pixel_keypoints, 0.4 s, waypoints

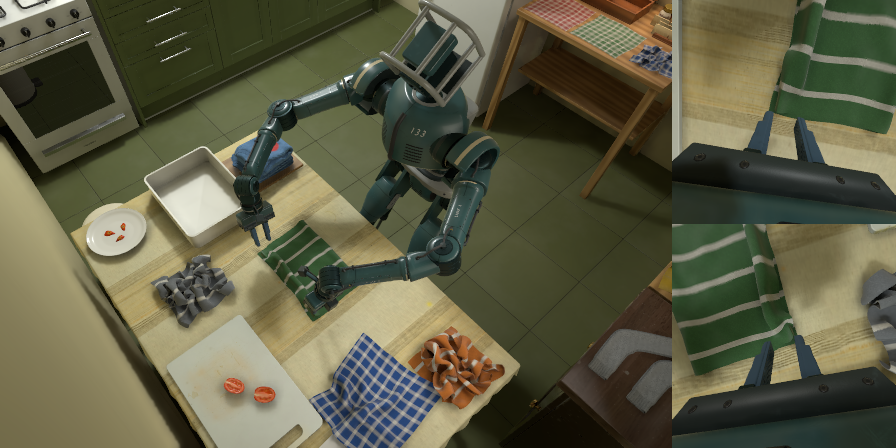R -240 51 1615, 15 80 58, -80 44 -41, 30. L -50 247 1482, -18 48 86, 77 -47 42, 31. Base. Camera 2180, 1 -58 -82

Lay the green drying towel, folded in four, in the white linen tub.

R413463491429503491416514491 L493599477493614479480629478 B500500500
